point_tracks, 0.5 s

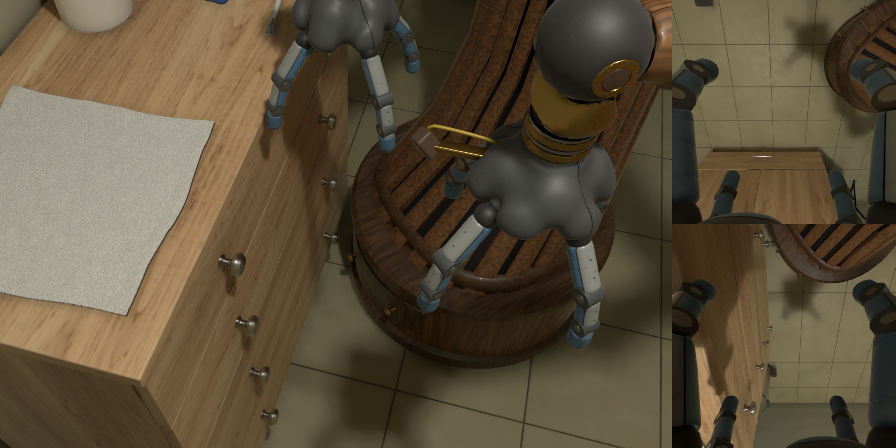R 13 -186 960, 1 59 81, 49 70 -52, 195, tips 0 -110 179, 109 0 179, 0 109 179, -109 0 179. L 187 33 734, 0 58 81, -49 -71 51, 192, tips 0 106 179, 106 0 179, 0 -106 179, -106 0 179. Camera 837, -1 -59 -81
0: (344.3, 16.9, 0.863)
1: (307.7, 44.4, 1.016)
2: (385.3, 138.4, 0.904)
3: (0.000, -0.110, 0.179)
4: (0.109, 0.000, 0.179)
5: (0.000, 0.109, 0.179)
6: (-0.109, 0.000, 0.179)
10: (538.5, 182.8, 0.636)
11: (453.7, 185.9, 0.788)
12: (578.7, 333.1, 0.680)
13: (0.000, 0.106, 0.179)
14: (0.106, 0.000, 0.179)
15: (0.000, -0.106, 0.179)
16: (-0.106, 0.000, 0.179)

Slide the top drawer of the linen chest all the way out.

0: (345.9, -8.0, 0.843)
1: (310.5, 29.7, 0.997)
2: (383.5, 119.8, 0.873)
10: (524.2, 215.3, 0.679)
11: (430.8, 204.7, 0.808)
12: (520.7, 334.0, 0.754)
13: (0.000, 0.091, 0.179)
14: (0.084, 0.000, 0.179)
15: (0.000, -0.084, 0.179)
16: (-0.084, 0.000, 0.179)
